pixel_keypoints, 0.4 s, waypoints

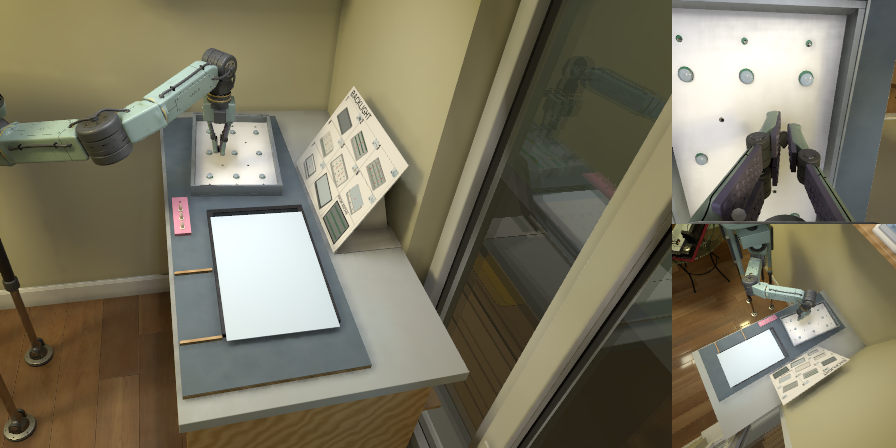R -335 -221 1505, -14 77 62, -97 3 -26, 7. Base. Camera 913, 13 -77 -63

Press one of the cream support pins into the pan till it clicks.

R405304565408358562401358564 B500500500
